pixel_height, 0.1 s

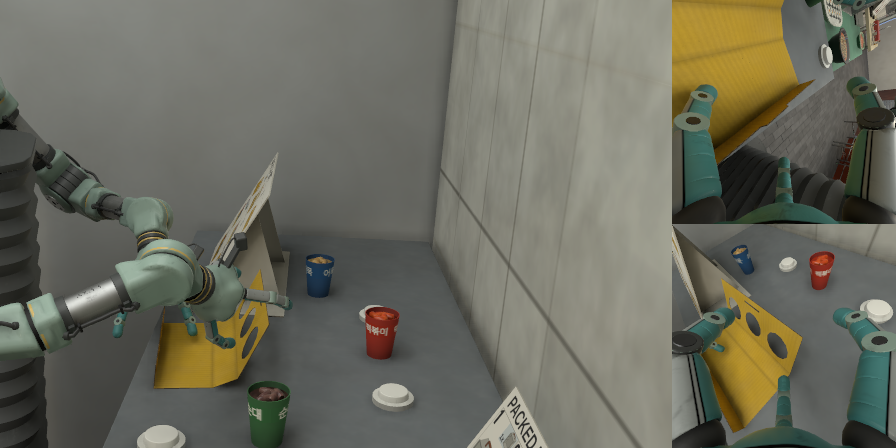R -112 528 1243, 44 50 74, 46 59 -67, 120, tips 0 -68 147, 59 34 147, -59 34 147. L -289 615 1367, 24 58 -78, 21 -81 -54, 142, tips 0 82 147, 67 -50 146, -71 -41 147. Base. Camera 683, 2 29 96, 100 -6 0

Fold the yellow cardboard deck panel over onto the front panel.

R283310147497496514501i500500500m500500500 L158305091499500501500t500500500i503507501m501500500 B500500500
